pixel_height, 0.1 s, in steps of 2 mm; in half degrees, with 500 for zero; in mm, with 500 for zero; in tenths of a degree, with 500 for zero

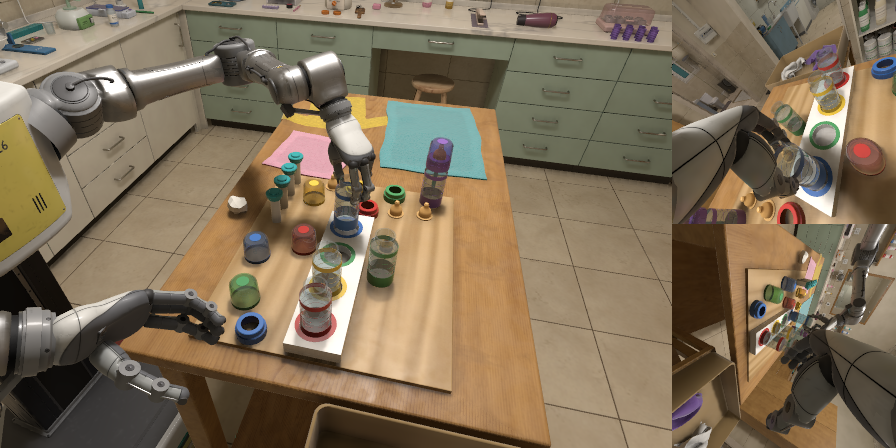R -158 447 275, 88 42 -20, 14 16 98, 78, tips 11 4 134, 25 98 136, 6 98 135, -11 99 131. L 39 502 711, 6 100 3, -56 1 83, 46, tips 13 -18 134, 26 -81 135, 7 -80 135, -11 -46 61. Base. Camera 1499, 1 64 77, 100 -2 0

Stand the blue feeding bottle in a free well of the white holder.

R193361526500500500499t500500500i500499500m500499500r500500500 L348190498500500500485t502479496i499512498m500510498r500500500 B500500500
